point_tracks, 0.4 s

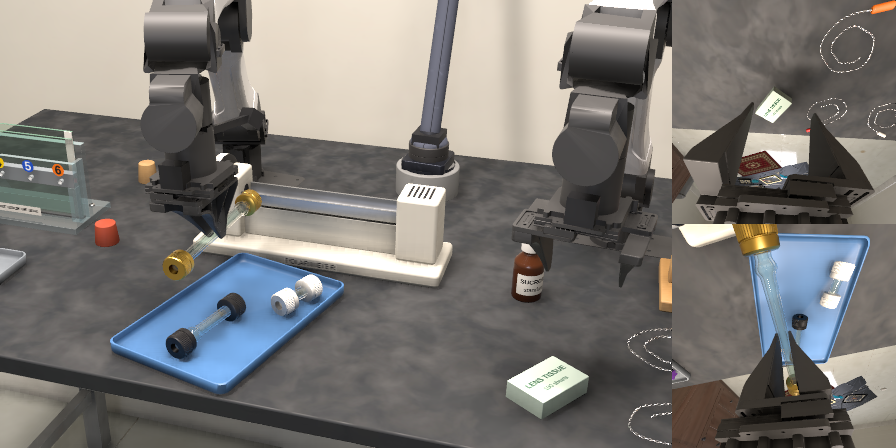R -146 5 1115, 4 92 39, 95 10 -31, 13. L 268 47 984, -3 92 40, 90 19 -38, 75. Camera 604, 0 -90 -44
0: (205.9, 132.5, 1.067)
1: (202.6, 225.6, 1.120)
2: (227.3, 228.3, 1.109)
10: (600.4, 161.7, 0.936)
11: (629.9, 276.6, 0.966)
12: (540.7, 257.9, 1.002)

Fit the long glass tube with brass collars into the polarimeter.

0: (243.5, 81.0, 1.086)
1: (236.8, 178.3, 1.126)
2: (260.7, 177.1, 1.129)
10: (600.4, 161.7, 0.936)
11: (629.9, 276.6, 0.966)
12: (540.7, 257.8, 1.002)
